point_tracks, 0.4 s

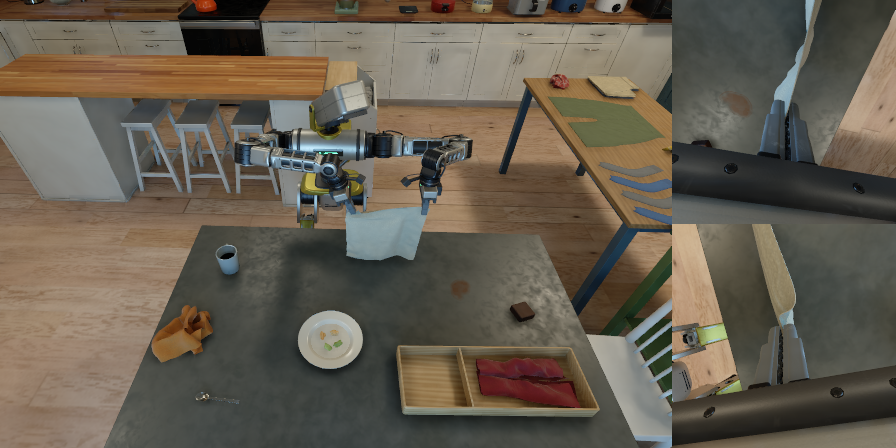R 60 -51 1430, 38 69 61, -6 68 -73, 2. L 316 -47 1412, 0 77 63, 6 -63 77, 2. Base. Camera 1210, -1 -73 -68
0: (339.1, 184.0, 1.356)
1: (351.6, 207.0, 1.438)
2: (351.4, 210.9, 1.422)
10: (428.0, 181.6, 1.336)
11: (422.8, 207.9, 1.420)
12: (423.5, 211.6, 1.403)
base: (0.000, 0.000, 0.000)

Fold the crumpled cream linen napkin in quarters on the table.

0: (338.6, 195.9, 1.348)
1: (351.1, 218.4, 1.429)
2: (350.9, 222.3, 1.414)
10: (427.9, 193.6, 1.328)
11: (422.8, 219.6, 1.411)
12: (423.4, 223.2, 1.395)
